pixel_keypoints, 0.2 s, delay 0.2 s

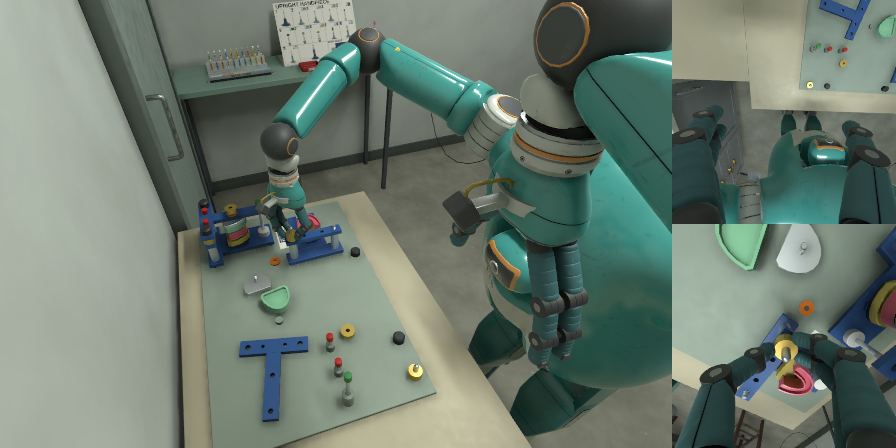R -103 19 891, 2 75 66, -84 -35 42, 18, tips 0 -18 145, 12 17 146, -12 18 146. L 162 60 383, 2 75 66, -30 -63 72, 126, tips 0 75 145, 12 -74 147, -12 -74 147. Base. Camera 707, -2 -75 -66

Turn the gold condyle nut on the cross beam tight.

R449449500454516500455506501t500511496i500491497m500491497 L701440500
